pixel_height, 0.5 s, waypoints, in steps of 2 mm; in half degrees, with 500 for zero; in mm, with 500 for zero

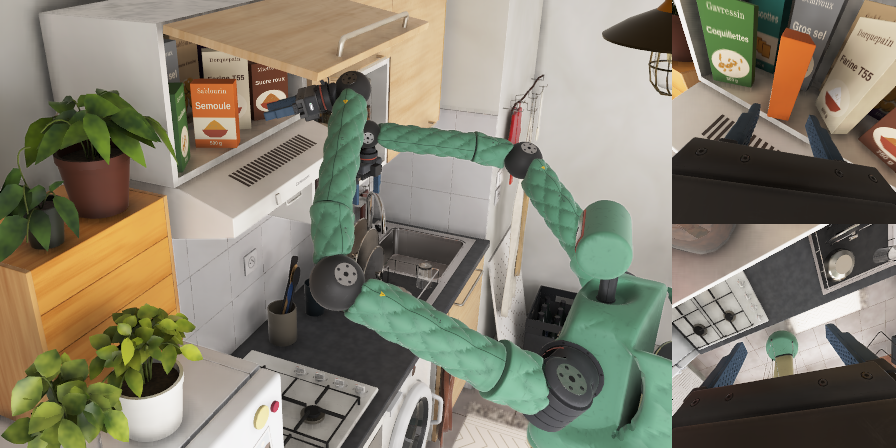R 96 894 2105, 0 100 0, 59 0 81, 110. L -161 484 1668, -97 26 2, 2 0 100, 64. Camera 1524, 0 43 90, 100 0 0

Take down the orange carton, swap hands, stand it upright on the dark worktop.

R365194315 L220117511499501500500
